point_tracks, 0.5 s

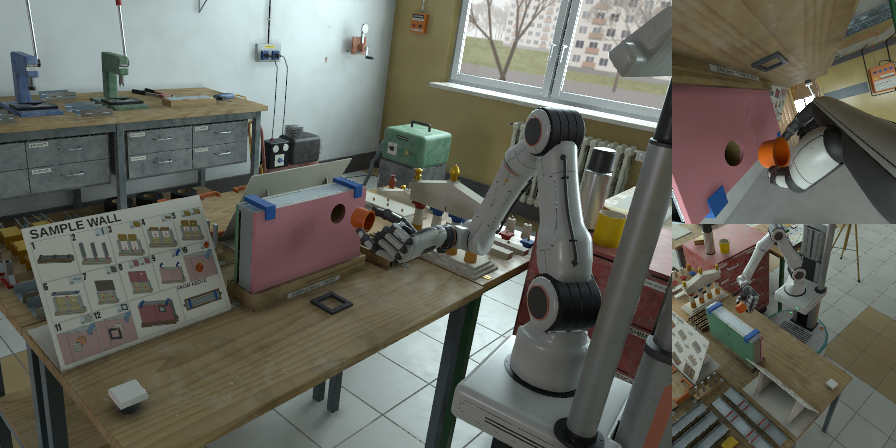R 92 -3 1524, -83 -55 11, -52 68 -52, 36, tips 21 28 176, 22 106 178, 9 63 91, -15 59 81, -31 59 74. Base. Camera 759, 9 -93 -36
0: (407.9, 246.9, 1.511)
1: (374.8, 215.0, 1.539)
2: (364.7, 229.2, 1.509)
3: (0.021, 0.028, 0.176)
4: (0.022, 0.106, 0.178)
5: (0.009, 0.063, 0.091)
6: (-0.015, 0.059, 0.081)
7: (-0.031, 0.059, 0.074)
base: (0.000, 0.000, 0.000)

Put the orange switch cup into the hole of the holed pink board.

0: (392.3, 249.5, 1.509)
1: (364.7, 216.9, 1.559)
2: (355.4, 222.5, 1.531)
3: (0.022, 0.034, 0.176)
4: (0.021, 0.100, 0.177)
6: (-0.015, 0.060, 0.081)
